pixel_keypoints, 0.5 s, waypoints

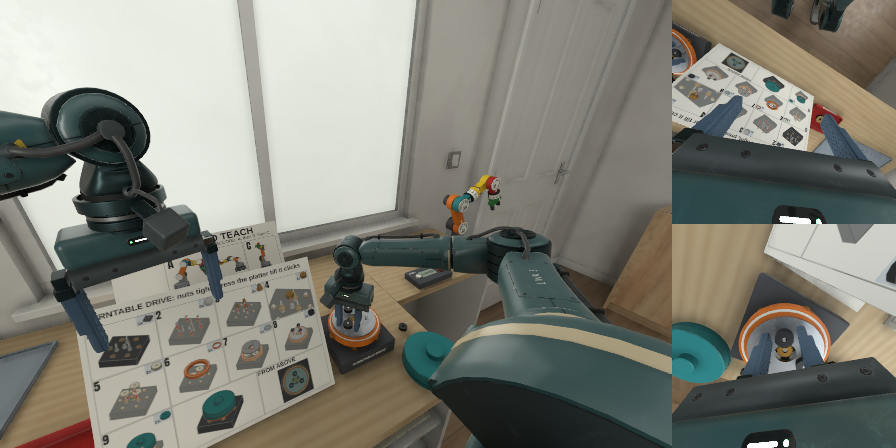R 31 253 629, 0 91 40, -93 -15 34, 36. L -210 106 302, 0 91 40, -74 27 -62, 110. Base. Camera 575, 0 -91 -40

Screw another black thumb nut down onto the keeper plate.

R512589499518637544504655454 L297493500 B500500500
